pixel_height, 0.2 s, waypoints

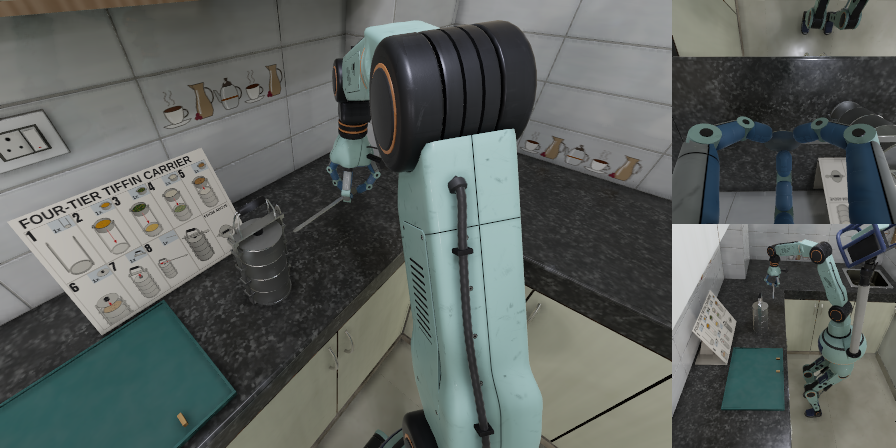R 34 417 577, 0 100 -2, -95 0 -30, 27, tips 0 -23 132, 18 10 133, -19 11 132. Base. Camera 656, 0 67 75, 100 0 0

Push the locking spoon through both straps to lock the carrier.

R347183230501500499485t500502499i497499498m504498498
